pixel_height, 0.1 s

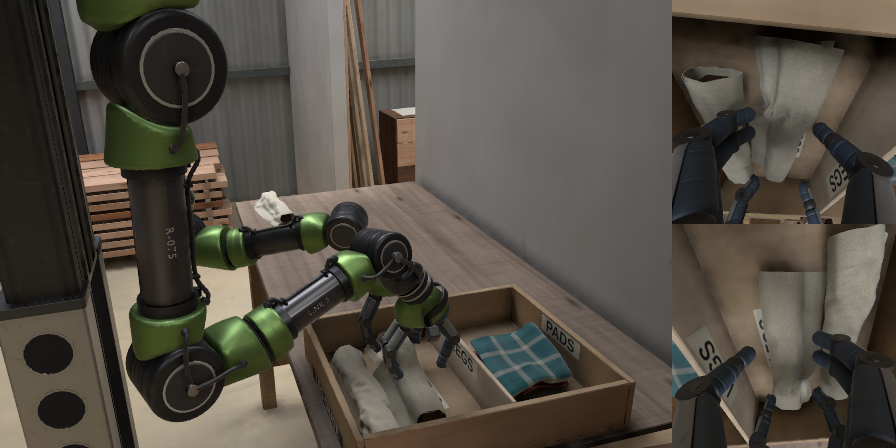R 116 597 907, -2 99 10, -98 0 -20, 63, tips 0 -41 146, 12 39 147, -12 39 147. L 85 617 1020, 6 96 -26, 97 0 24, 63, tips 0 41 146, 12 -39 146, -12 -39 147. Base. Camera 685, -2 35 94, 100 4 0

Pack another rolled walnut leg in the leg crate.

R418365081500501500501t500500500i500500500m500501500 L396338069505502501501t500500500i500500500m500500500 B500500500
